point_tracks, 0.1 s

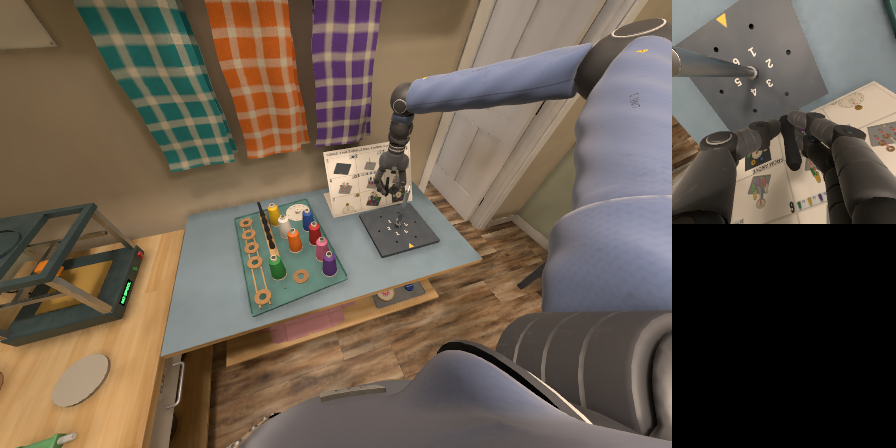R 221 -149 955, 0 69 73, -97 -18 16, 6, tips 0 -15 175, 15 14 177, -15 14 177. Base. Camera 764, 0 -68 -73
0: (392.1, 163.4, 0.868)
1: (389.8, 188.6, 0.953)
2: (383.7, 187.7, 0.957)
3: (0.000, -0.015, 0.175)
4: (0.015, 0.014, 0.177)
5: (-0.015, 0.014, 0.177)
base: (0.000, 0.000, 0.000)

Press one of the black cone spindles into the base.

0: (405.6, 165.7, 0.862)
1: (401.6, 190.6, 0.948)
2: (396.8, 189.9, 0.952)
3: (0.000, 0.002, 0.167)
4: (0.015, 0.000, 0.171)
5: (-0.015, 0.000, 0.171)
